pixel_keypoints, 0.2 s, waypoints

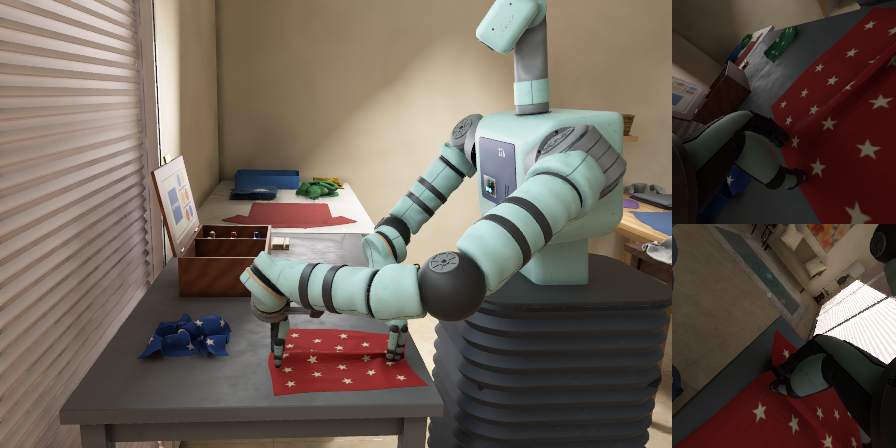R 109 243 981, -3 97 23, 8 23 -97, 0, tips 10 31 105, 17 40 105, 2 40 105. L -104 236 967, -3 97 23, 8 23 -97, 44, tips 13 -11 104, 18 -68 105, 3 -68 105. Base. Camera 478, 3 -97 -24

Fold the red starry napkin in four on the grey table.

R561605499556692500558700500t505522491i499488495m503494497 L442602500442708498442680503t500500500i500501500m500500500 B500500500
